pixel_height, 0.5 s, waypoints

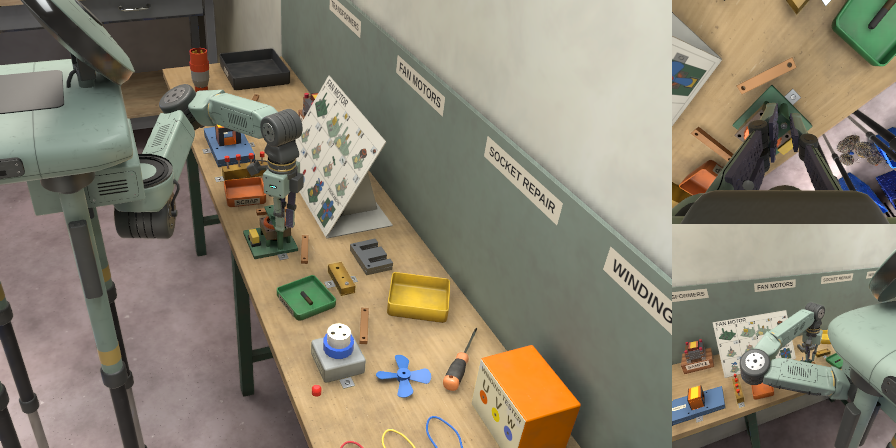R -94 944 1334, 0 100 0, -41 0 -91, 14. Base. Camera 1037, 2 58 82, 100 -3 0

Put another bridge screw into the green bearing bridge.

R308225121500497500500 B500500500
